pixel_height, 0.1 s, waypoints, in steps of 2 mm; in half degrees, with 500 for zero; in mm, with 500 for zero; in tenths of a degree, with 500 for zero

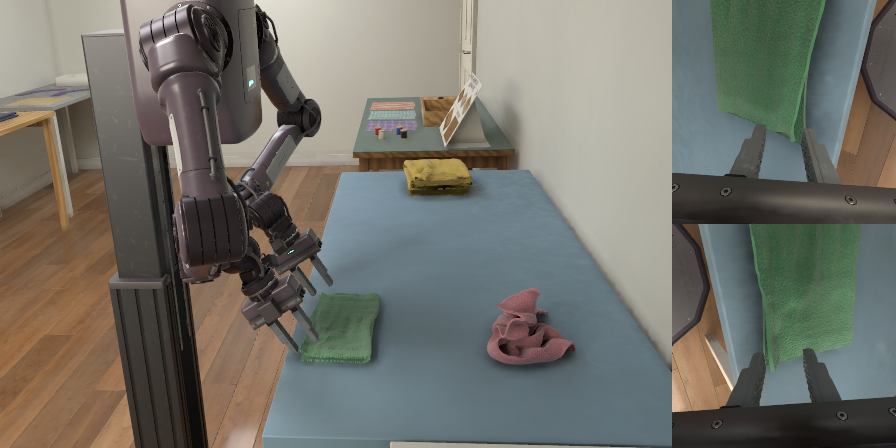R -87 628 1126, 53 85 -4, 85 -53 -7, 37. L -60 627 1373, 53 85 -5, -84 53 8, 35. Base. Camera 1446, -1 33 94, 100 4 0

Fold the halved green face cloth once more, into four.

R291339410500500505500 L311283410500500502506
